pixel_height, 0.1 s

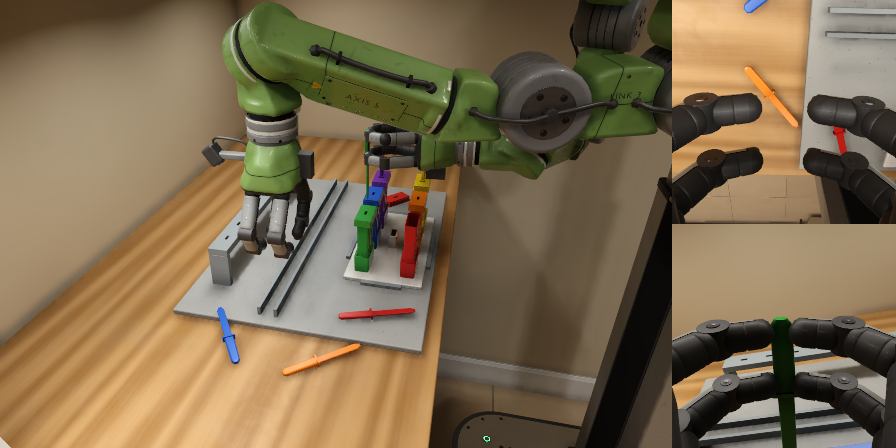R 45 315 831, -97 5 25, 26 15 96, 8, tips 18 -13 129, 18 11 130, -18 13 130, -18 -12 130. L -75 370 602, 0 100 0, 24 0 97, 24, tips 18 20 131, 18 -20 130, -18 -20 130, -18 20 131. Base. Camera 549, 0 49 87, 100 0 0

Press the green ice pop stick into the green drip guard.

R362150231516499501492t500504498i500492495m500491495r500510494 L279244179500500500501t500500500i500499500m500499500r500501499 B500500500
